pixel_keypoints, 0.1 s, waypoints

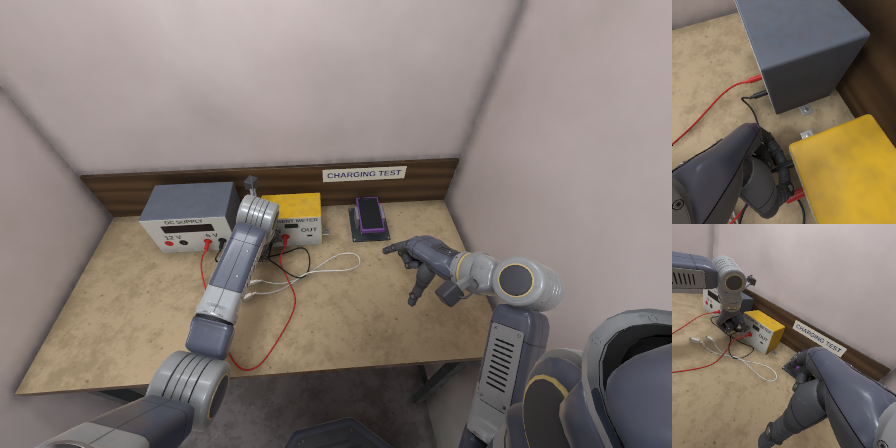R 128 100 590, -37 54 76, -37 -83 41, 69, tips 15 -11 123, 15 102 125, 6 44 74, -10 40 67, -21 39 61. L -171 53 791, 40 20 89, 88 -37 -31, 0, tips 17 -36 106, 19 -55 108, 7 -46 62, -10 -43 56, -22 -41 51. Base. Camera 673, 0 -65 -76

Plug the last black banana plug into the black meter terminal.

R593530503564597509548548497t500511501i500487498m500500500r500500500l500500500 L406517500439526500433530500t501497499i503503499m500500499r500500499l500500500 B500500500
